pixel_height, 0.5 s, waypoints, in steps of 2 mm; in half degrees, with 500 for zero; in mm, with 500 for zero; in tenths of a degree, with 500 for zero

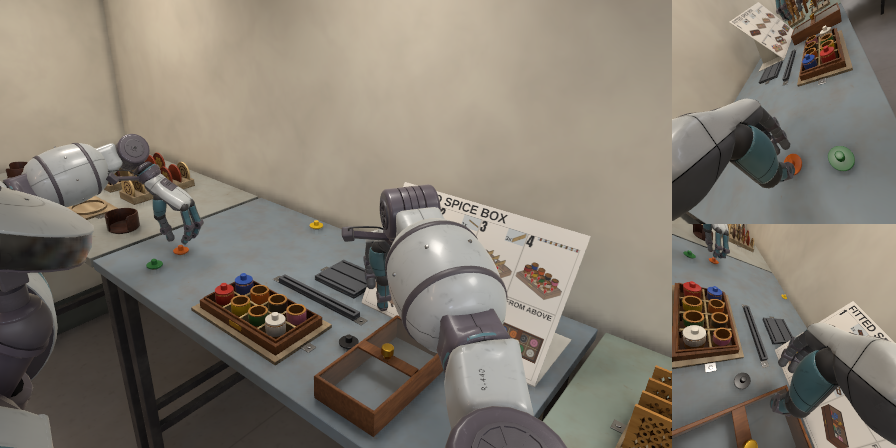R 90 567 891, 0 100 1, -7 -1 100, 52, tips 21 22 154, 34 94 155, 9 94 155. L -426 656 1301, 0 100 0, -98 0 20, 24, tips 22 -36 153, 30 -80 154, 6 -81 154. Base. Camera 1511, 0 43 90, 100 -1 0

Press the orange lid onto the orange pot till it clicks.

R379289472500500500501t500500500i500500500m500500500 L178239422500500500497t500497500i500502500m500503500 B499500500
